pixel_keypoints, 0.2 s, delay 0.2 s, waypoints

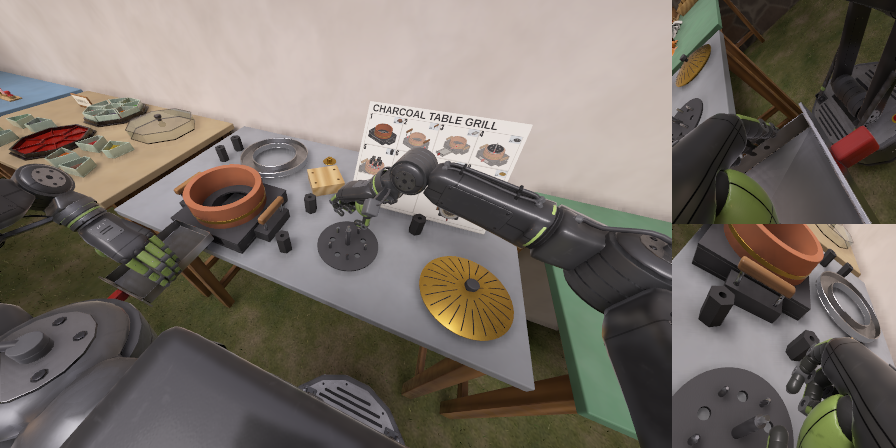R 33 -8 568, -5 65 76, -78 -50 37, 18, tips 17 23 106, 17 70 107, 6 43 74, -10 40 66, -22 39 60. L -425 105 504, 2 66 75, -92 -28 27, 96, tips 15 21 120, 21 -114 121, 5 -111 124, -12 -110 120, -28 -100 104. Base. Head 23 48. Camera 516, 0 -67 -75

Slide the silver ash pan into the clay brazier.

R518440507519501503505488508t500499500i500501500m500500500r500500500l500500500 L269519498294555499330580500t497459505i500537508m501514501r501516504l500500500 B500501500 E499500
